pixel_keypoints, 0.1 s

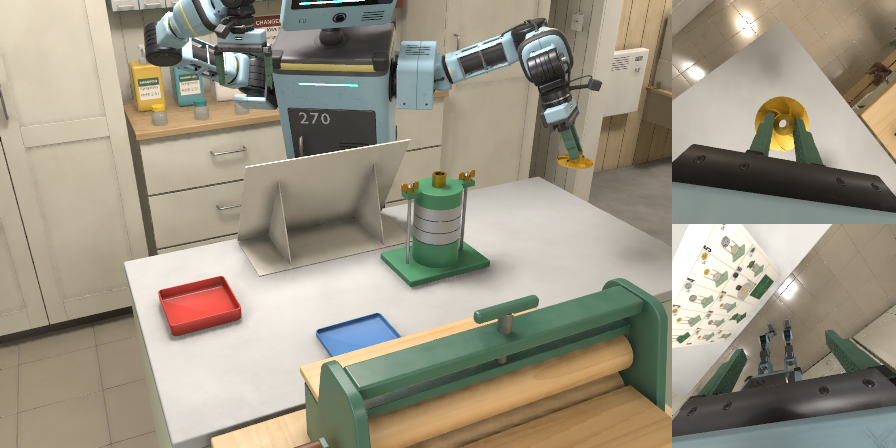R -226 -358 1600, 2 89 45, -98 -6 17, 110. L 558 -168 1495, 40 89 21, -48 39 -78, 27. Base. Camera 794, -2 -89 -45

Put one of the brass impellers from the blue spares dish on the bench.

R405211500 L721318502737393509738388495 B500500500
